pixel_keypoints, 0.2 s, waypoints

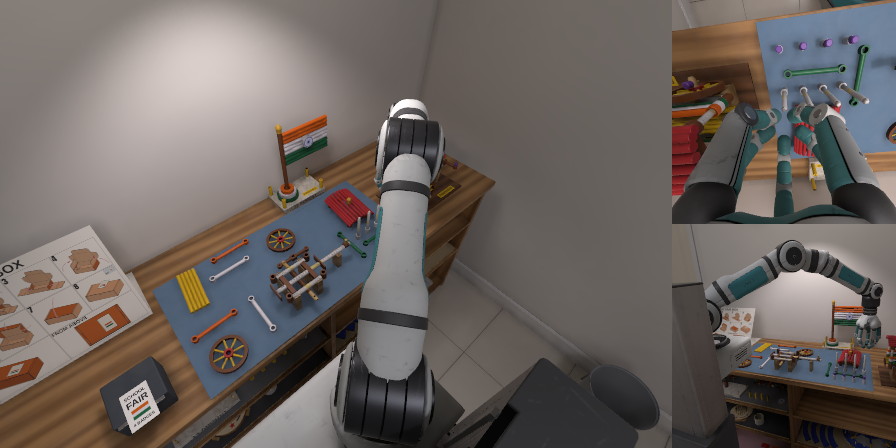R 183 -123 1074, 0 67 74, -94 -25 23, 26, tips 0 -19 147, 19 -6 147, 13 18 147, -13 18 147, -18 -6 147. Base. Camera 888, 0 -67 -74

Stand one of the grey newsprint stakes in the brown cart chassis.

R557405519557450520547446516t500507497i491503496m494492496r506492496l509503496 B500500500
